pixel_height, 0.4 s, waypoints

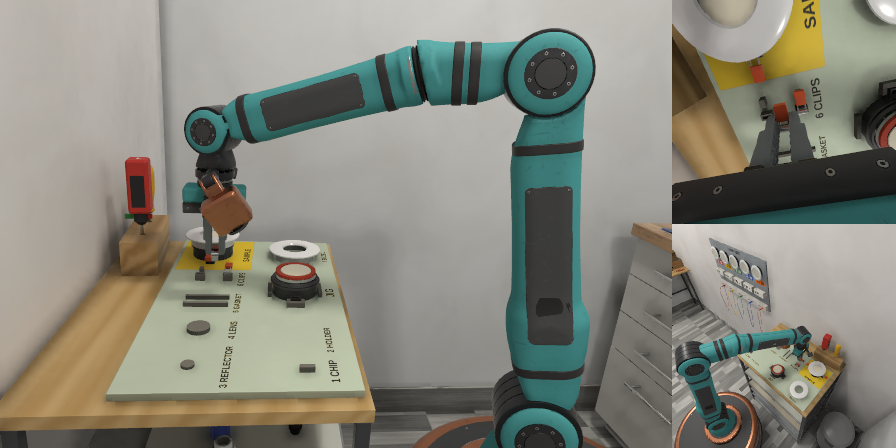R -210 342 905, 0 100 0, 99 0 11, 13. Camera 418, 2 30 95, 100 -6 0

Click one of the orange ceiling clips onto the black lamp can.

R278241090500500500487
